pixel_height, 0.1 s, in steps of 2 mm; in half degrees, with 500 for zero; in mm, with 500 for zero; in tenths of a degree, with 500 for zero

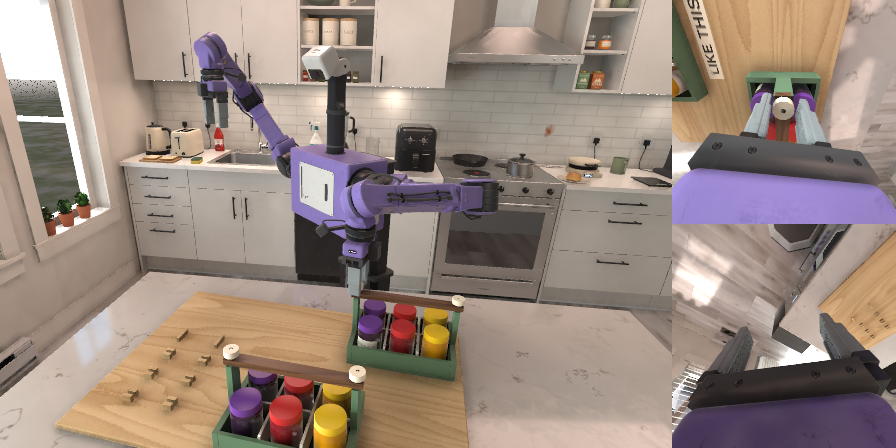R -369 162 1275, 0 100 0, 61 0 -79, 94. L 62 470 819, 0 100 0, 38 0 93, 36. Base. Camera 1564, 1 36 93, 100 -2 0

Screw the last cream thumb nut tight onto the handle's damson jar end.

R216121701 L357285547500433500500 B500500500
